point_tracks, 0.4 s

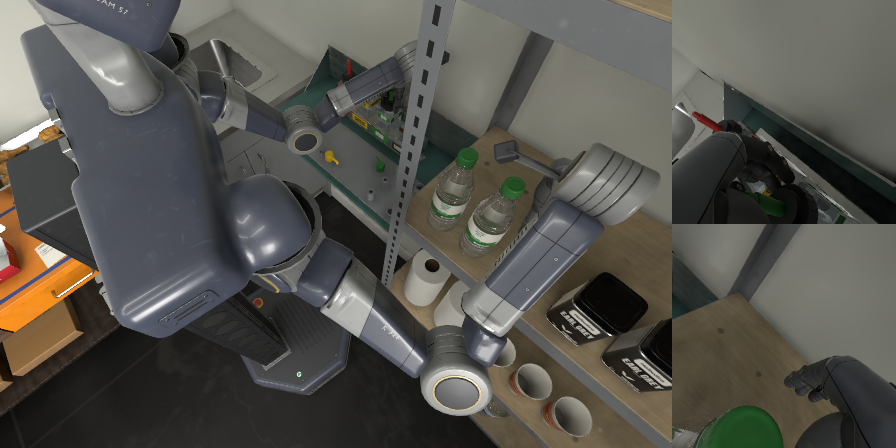R 348 -31 580, 6 49 87, 58 -73 36, 96, tips 15 -12 123, 21 106 124, 4 106 125, -13 107 122, -28 104 102. L 162 -362 992, 7 49 87, 35 80 -48, 47, tips 15 -15 124, 24 -78 125, 6 -78 125, -10 -40 66, -21 -39 60. Base. Camera 1744, -7 -48 -87
0: (575.2, 159.7, 0.475)
1: (523.7, 229.5, 0.559)
2: (548.1, 182.0, 0.601)
3: (0.015, -0.012, 0.123)
4: (0.021, 0.106, 0.124)
5: (0.004, 0.106, 0.125)
6: (-0.013, 0.107, 0.122)
7: (-0.028, 0.104, 0.102)
10: (392.9, 64.1, 0.888)
11: (394.7, 107.9, 0.976)
12: (385.0, 93.6, 1.009)
13: (0.015, -0.015, 0.124)
14: (0.024, -0.078, 0.125)
15: (0.006, -0.078, 0.125)
16: (-0.010, -0.040, 0.066)
17: (-0.021, -0.039, 0.060)
base: (0.000, 0.000, 0.000)

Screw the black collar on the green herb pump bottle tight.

0: (575.0, 159.6, 0.475)
1: (523.6, 229.5, 0.558)
2: (548.0, 182.0, 0.601)
10: (393.6, 64.4, 0.888)
11: (393.0, 107.3, 0.978)
12: (387.3, 94.4, 1.006)
13: (0.015, -0.020, 0.124)
14: (0.023, -0.073, 0.125)
15: (0.006, -0.073, 0.125)
17: (-0.022, -0.039, 0.059)
